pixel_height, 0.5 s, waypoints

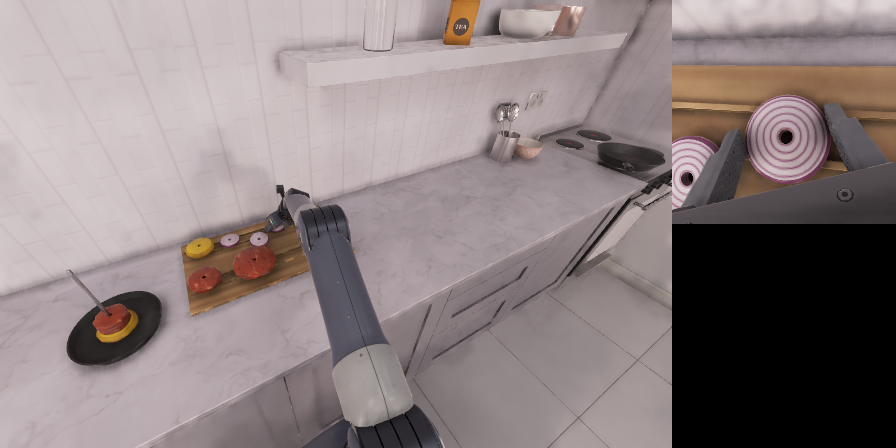R -226 666 811, -47 77 43, 68 0 73, 65. Base. Camera 701, 0 63 77, 100 0 0

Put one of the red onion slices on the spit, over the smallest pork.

R275221048499500500495 B500500500
